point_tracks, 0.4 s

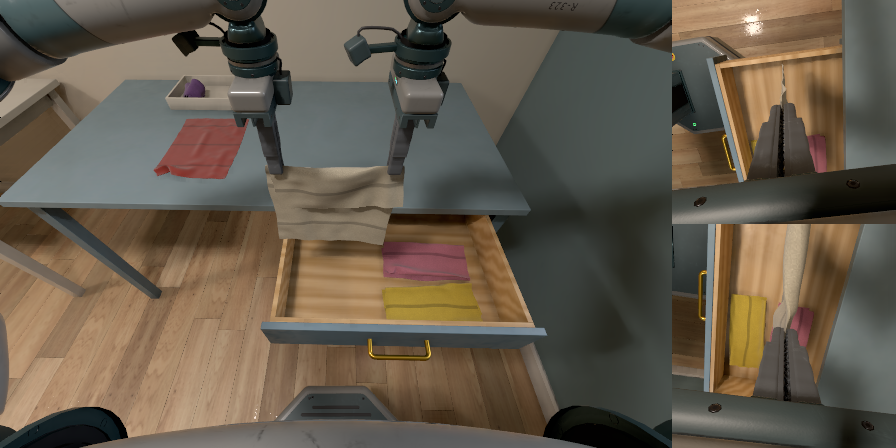R 107 -107 497, -1 61 79, -1 -79 61, 2. L -110 -107 495, 0 61 79, 0 -79 61, 3. Base. Head 0 52. Camera 1431, 0 -61 -79
0: (407.8, 101.5, 0.402)
1: (394.4, 168.9, 0.490)
2: (392.7, 160.8, 0.504)
10: (261.1, 100.4, 0.400)
11: (275.8, 160.2, 0.502)
12: (274.1, 168.4, 0.488)
base: (0.000, 0.000, 0.000)
head: (-0.002, 0.908)

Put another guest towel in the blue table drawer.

0: (406.9, 109.4, 0.410)
1: (393.9, 174.0, 0.499)
2: (392.3, 166.2, 0.512)
10: (263.3, 108.3, 0.409)
11: (277.3, 165.5, 0.511)
12: (275.7, 173.8, 0.497)
